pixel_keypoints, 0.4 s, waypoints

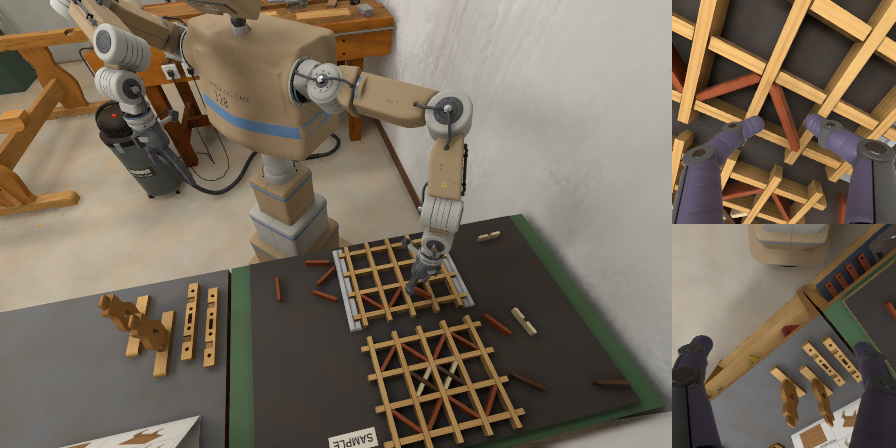R -439 -144 819, 4 61 79, 84 41 -36, 126, tips 0 -74 146, 0 74 147. L 236 175 869, 2 64 77, 76 -50 40, 37, tips 0 28 145, 0 -26 146. Base. Camera 881, -4 -61 -79

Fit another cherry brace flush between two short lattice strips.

R314363500321405500355433500 L591558493594591480570590510t500502500i500497500
